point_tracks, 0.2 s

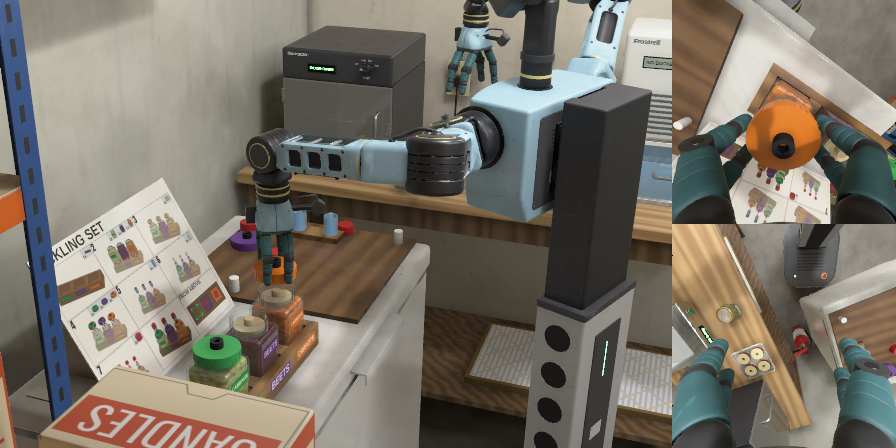R 320 -333 2158, 0 92 39, -68 29 -67, 112, tips 19 -66 131, 19 66 131, -19 66 131, -19 -66 131. L -110 78 1650, 0 92 39, 18 39 -90, 62, tips 19 38 131, 19 -40 131, -19 -40 131, -19 39 131. Base. Camera 905, 0 -92 -40
0: (474.2, 30.6, 2.111)
1: (487.0, 76.6, 2.203)
2: (454.5, 86.9, 2.114)
3: (0.019, -0.066, 0.131)
4: (0.019, 0.066, 0.131)
5: (-0.019, 0.066, 0.131)
6: (-0.019, -0.066, 0.131)
10: (272.4, 204.4, 1.602)
11: (276.9, 276.3, 1.612)
12: (271.3, 256.7, 1.687)
13: (0.019, 0.038, 0.131)
14: (0.019, -0.040, 0.131)
15: (-0.019, -0.040, 0.131)
16: (-0.019, 0.039, 0.131)
base: (0.000, 0.000, 0.000)

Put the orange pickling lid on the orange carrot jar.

0: (474.2, 30.6, 2.111)
1: (486.9, 76.7, 2.203)
2: (454.4, 86.9, 2.114)
10: (273.7, 215.2, 1.611)
11: (278.0, 284.8, 1.628)
12: (273.0, 268.5, 1.689)
13: (0.019, 0.030, 0.130)
14: (0.019, -0.026, 0.130)
15: (-0.019, -0.026, 0.130)
16: (-0.019, 0.025, 0.130)
